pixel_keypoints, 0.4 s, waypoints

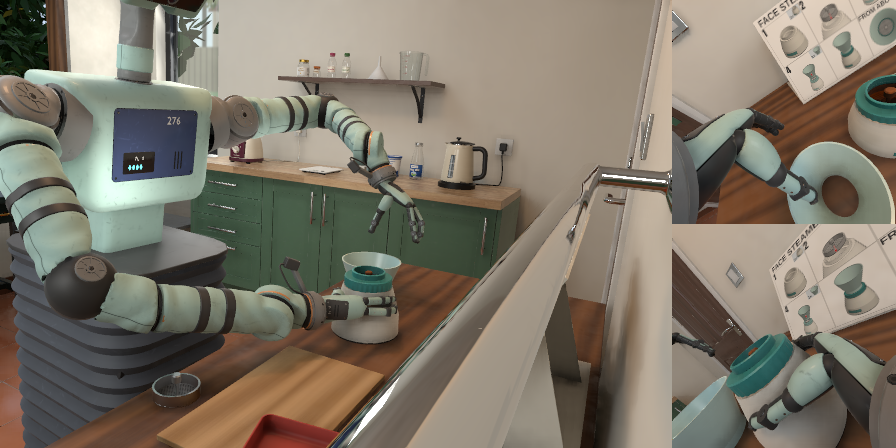R 53 136 982, 39 -6 92, 91 14 -38, 81, tips 13 -13 102, 18 94 101, 4 99 99. L 125 21 1131, -19 98 2, -92 -18 36, 81, tips 12 11 103, 18 -89 104, 3 -90 105. Base. Camera 417, 6 -97 -22

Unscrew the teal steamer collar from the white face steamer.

R503627501503599501552614501t499539502i499475505m500488503 L561424460538501496572516462t500500501i500500500m501500500 B500500500
